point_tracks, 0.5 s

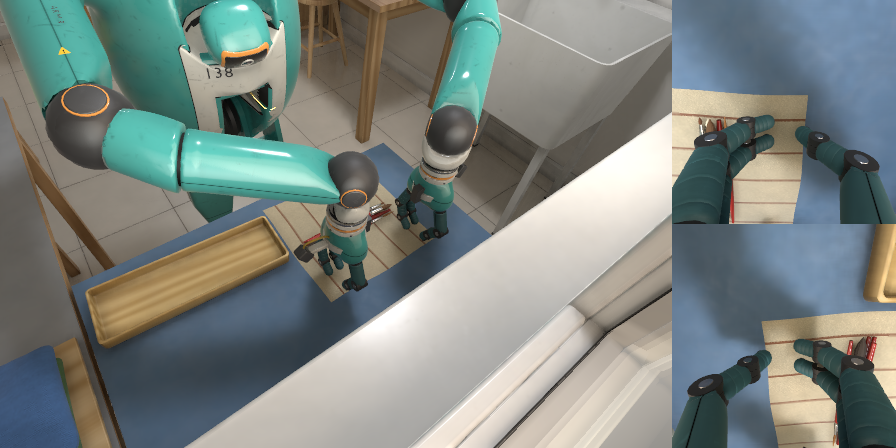R 7 88 675, -5 62 79, -56 -67 49, 23, tips 0 -22 145, 12 18 146, -12 18 146. L 160 6 751, -5 62 79, 58 66 -48, 21, tips 0 21 144, 12 -18 146, -12 -18 146. Base. Camera 615, 5 -62 -78
0: (343.8, 232.1, 0.581)
1: (346.1, 281.8, 0.665)
2: (332.4, 264.2, 0.685)
3: (0.000, -0.022, 0.145)
4: (0.012, 0.018, 0.146)
5: (-0.012, 0.018, 0.146)
10: (431.3, 183.5, 0.656)
11: (423.6, 233.2, 0.741)
12: (409.4, 219.2, 0.761)
13: (0.000, 0.021, 0.144)
14: (0.012, -0.018, 0.146)
15: (-0.012, -0.018, 0.146)
base: (0.000, 0.000, 0.000)

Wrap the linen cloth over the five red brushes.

0: (343.2, 237.8, 0.591)
1: (346.1, 286.7, 0.674)
2: (331.6, 268.0, 0.697)
3: (0.000, -0.022, 0.146)
4: (0.012, 0.021, 0.147)
5: (-0.012, 0.021, 0.147)
10: (429.8, 189.2, 0.666)
11: (423.3, 238.5, 0.750)
12: (407.5, 222.9, 0.772)
13: (0.000, 0.022, 0.146)
14: (0.012, -0.021, 0.147)
15: (-0.012, -0.021, 0.147)
